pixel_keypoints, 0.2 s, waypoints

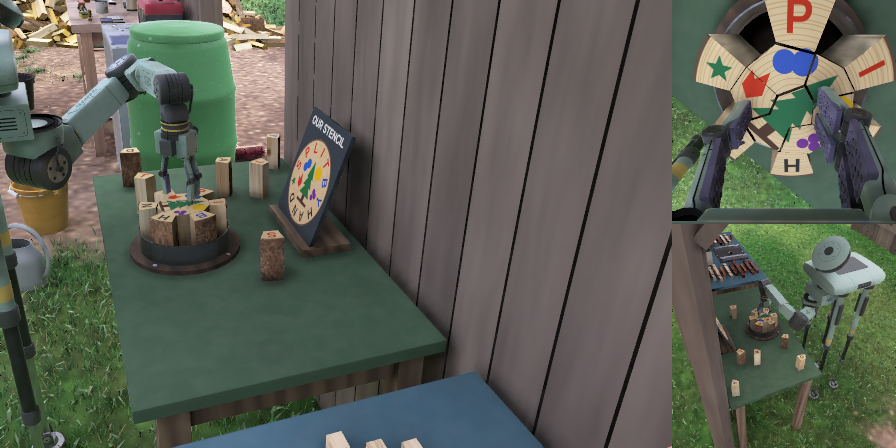R -378 -84 1532, -4 90 44, 95 18 -27, 61. Base. Camera 775, 4 -90 -44

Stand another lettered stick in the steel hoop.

R335363519322429519354437519 B500500500
